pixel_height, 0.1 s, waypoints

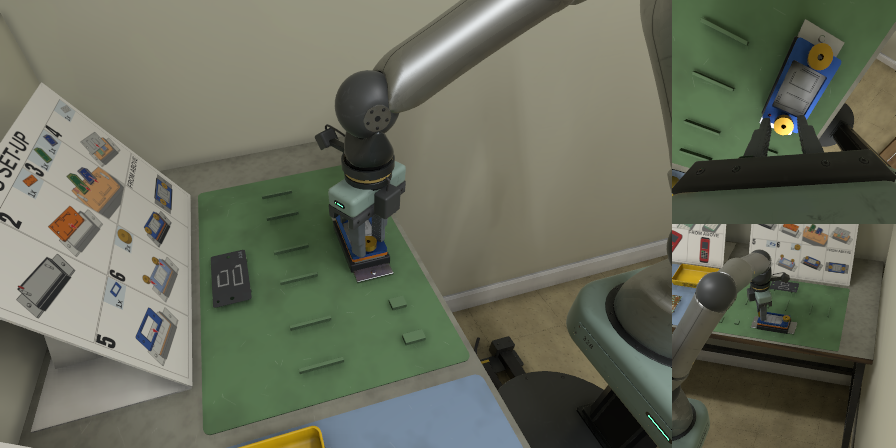R 24 445 456, 0 100 0, 70 0 71, 35. Camera 498, -4 67 74, 100 6 0

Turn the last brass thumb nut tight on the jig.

R368240051500468500500
